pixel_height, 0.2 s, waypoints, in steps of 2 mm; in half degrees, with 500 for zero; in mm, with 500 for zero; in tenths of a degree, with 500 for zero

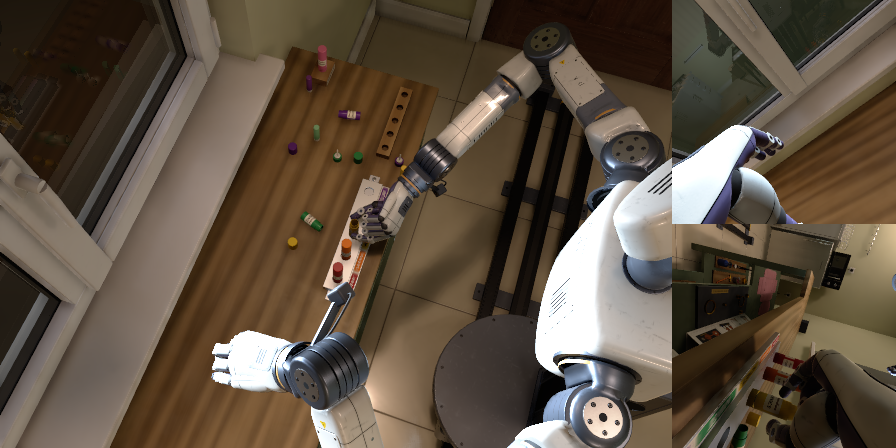R 52 1326 580, -89 45 -2, 1 -2 -100, 16, tips 15 26 124, 15 69 125, 7 44 65, -10 41 58, -22 40 51. L -97 972 204, 0 100 0, 94 0 -33, 96, tips 15 12 123, 21 -106 124, 4 -106 125, -13 -107 122, -28 -104 102. Base. Camera 2144, 1 92 40, 100 -1 0

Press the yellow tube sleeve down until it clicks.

R355225409500500498504t500495500i500504500m499499507r500499506l500499504 L265363586 B500500500
